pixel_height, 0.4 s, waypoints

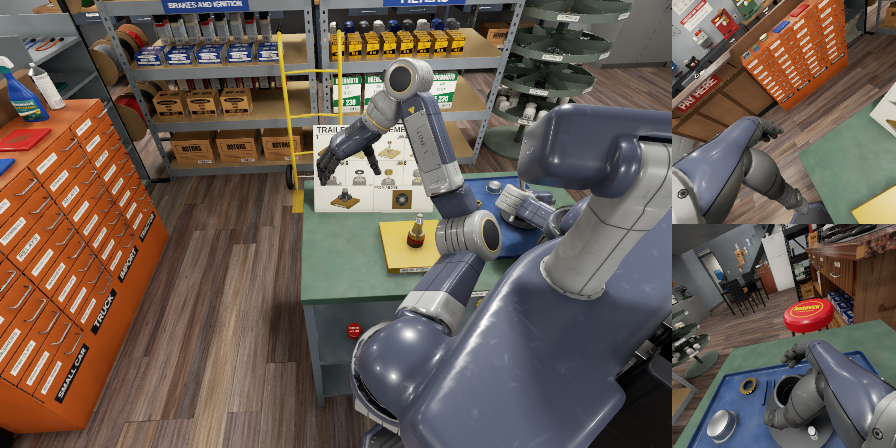R 620 714 873, 16 59 79, 98 0 -20, 76, tips 15 1 124, 23 92 125, 6 92 125, -10 40 66, -22 39 60. L 25 438 629, 8 99 7, 100 -8 -2, 96, tips 15 12 123, 21 -106 124, 4 -106 125, -13 -107 122, -28 -104 102. Base. Camera 813, -1 69 73, 100 2 0

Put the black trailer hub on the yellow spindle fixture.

R524203069500500500494t500505500i500496500m500496500r500500500l500500500 L350171375500500500500 B500500500
